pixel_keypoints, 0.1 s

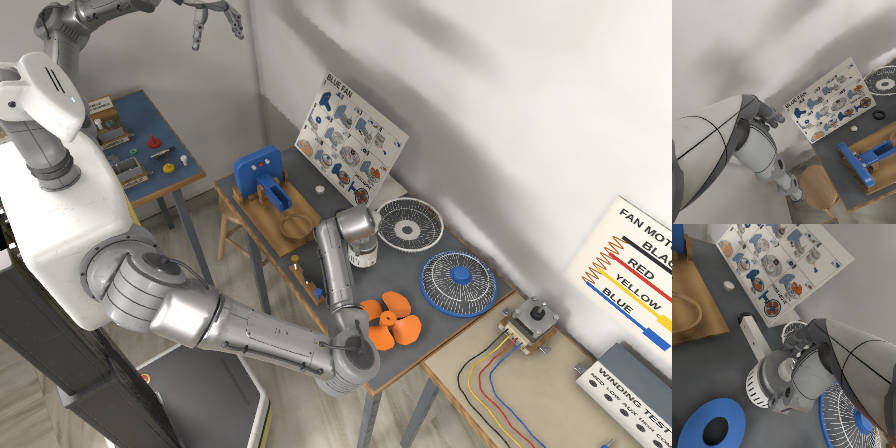R 73 45 1322, -2 63 77, 39 -71 59, 71, tips 12 8 134, 25 93 135, 6 96 135, -11 90 131. L -310 -484 1225, -1 64 77, -81 44 -38, 104, tips 9 10 133, 25 -112 135, 7 -113 135, -11 -113 131. Base. Camera 1959, 1 -63 -77

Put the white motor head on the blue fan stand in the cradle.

R509457492503514496512486489t504551488i498470496m500484498r500493500 L372156500360235500403215500 B500500500
